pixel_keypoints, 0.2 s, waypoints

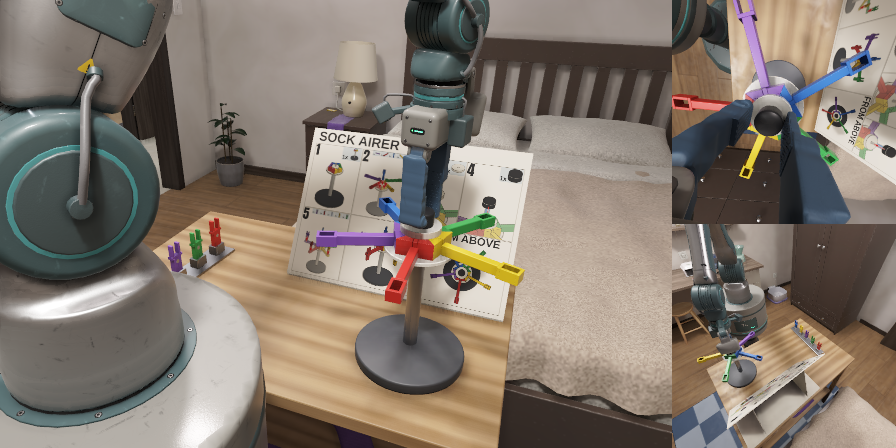R 128 -22 706, -2 90 44, 53 -37 77, 40. Camera 543, 1 -90 -44

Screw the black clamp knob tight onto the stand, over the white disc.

R592350502585487497581462508
